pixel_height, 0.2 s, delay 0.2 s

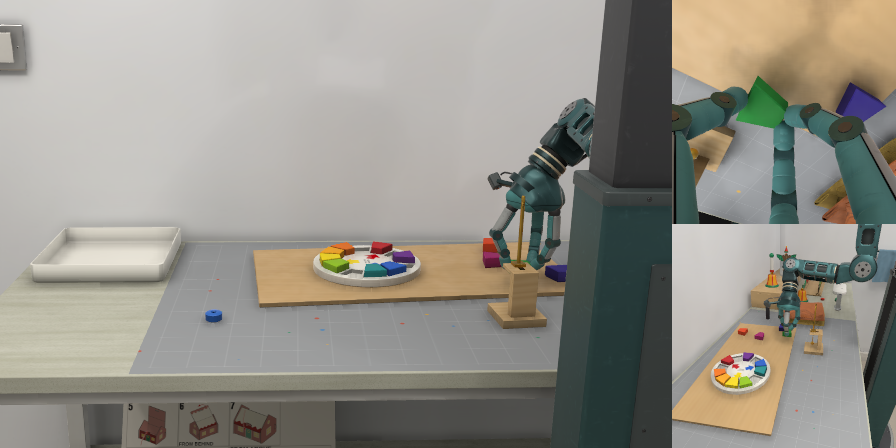R 336 438 1322, 0 100 0, 99 0 13, 24, tips 0 -42 153, 8 5 153, -8 5 153. Base. Camera 497, 0 28 96, 100 -1 0

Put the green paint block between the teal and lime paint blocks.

R505245080500482500485t500514497i493496496m505497497 B500500500
